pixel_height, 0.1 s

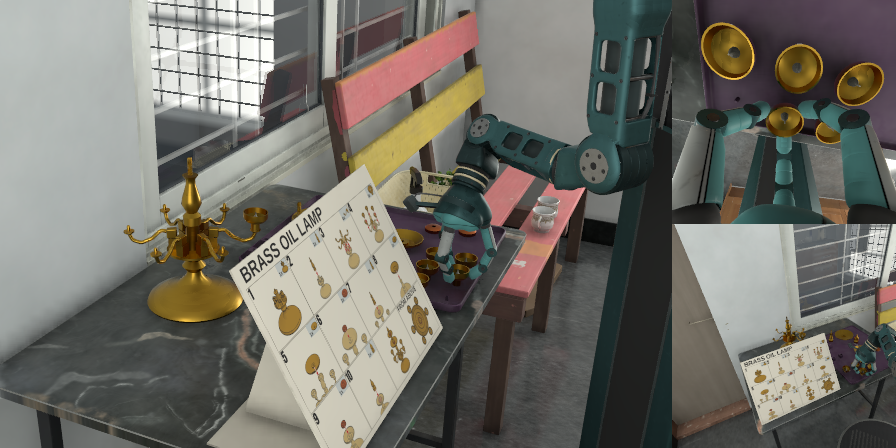R 236 680 1378, 0 100 0, 64 -1 77, 36, tips 0 -26 152, 23 13 152, -23 13 152. Base. Camera 718, 1 40 92, 100 -3 0

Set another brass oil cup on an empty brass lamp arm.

R452254066500498500485t500507497i492495497m508495497 B500500500
